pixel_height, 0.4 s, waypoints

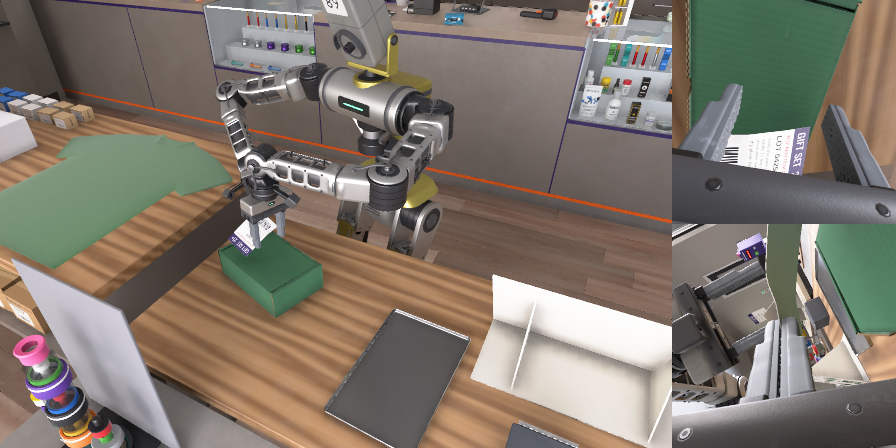R -234 716 1067, 25 16 -96, 12 97 20, 0. L -197 711 947, -4 100 -4, -74 -6 -67, 62. Base. Camera 892, -3 58 81, 100 4 0

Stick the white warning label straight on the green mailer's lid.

R260211176 L268236181500500500500 B500500501
